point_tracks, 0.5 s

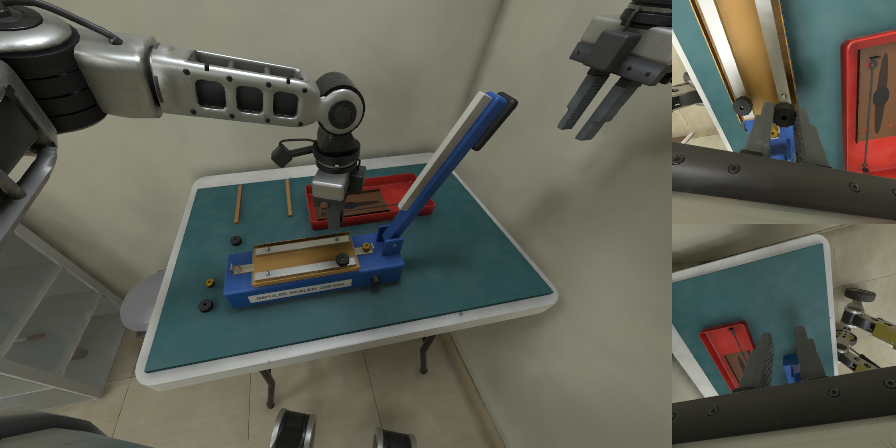R 358 -145 373, 0 68 73, 19 72 -67, 24. L 0 -11 476, 0 69 73, 24 -71 67, 22. Base. Head 9 47. Camera 496, 0 -68 -73
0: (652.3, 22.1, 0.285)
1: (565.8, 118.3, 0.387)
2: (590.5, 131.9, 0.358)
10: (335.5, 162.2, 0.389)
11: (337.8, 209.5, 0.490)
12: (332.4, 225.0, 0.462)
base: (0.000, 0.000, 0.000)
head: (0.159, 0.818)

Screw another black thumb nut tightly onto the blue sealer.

0: (652.7, 21.8, 0.285)
1: (566.0, 118.2, 0.387)
2: (590.7, 131.7, 0.358)
10: (337.0, 169.0, 0.396)
11: (337.5, 218.0, 0.490)
12: (335.3, 225.5, 0.477)
head: (0.157, 0.816)
